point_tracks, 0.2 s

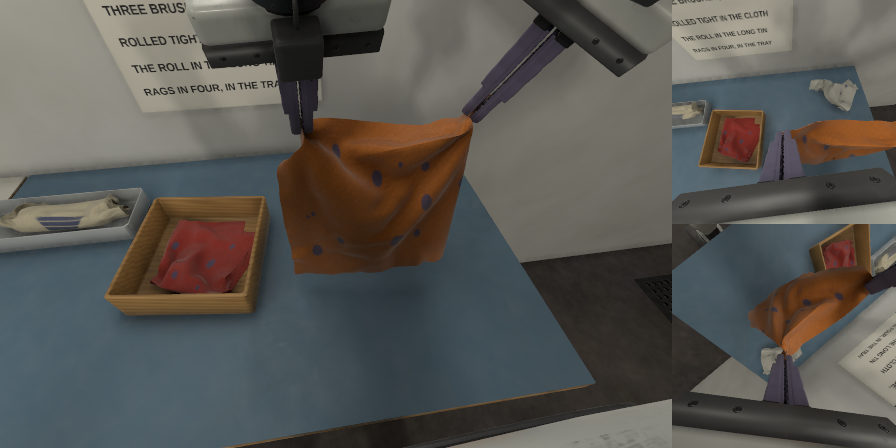R 175 -144 368, -19 29 94, -74 -67 5, 3. L -41 -121 349, -7 21 97, 98 -15 10, 2. Base. Head -10 50. Camera 520, 0 -64 -77
0: (568.2, 13.2, 0.255)
1: (485.0, 111.5, 0.367)
2: (470.8, 99.6, 0.369)
10: (292.4, 32.9, 0.232)
11: (309.4, 117.5, 0.350)
12: (290.3, 119.8, 0.348)
base: (0.000, 0.000, 0.000)
head: (-0.177, 0.871)

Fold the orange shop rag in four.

0: (568.2, 13.2, 0.255)
1: (485.4, 111.9, 0.367)
2: (470.4, 99.3, 0.369)
10: (292.4, 32.9, 0.232)
11: (309.9, 117.5, 0.350)
12: (289.8, 119.9, 0.348)
head: (-0.179, 0.871)
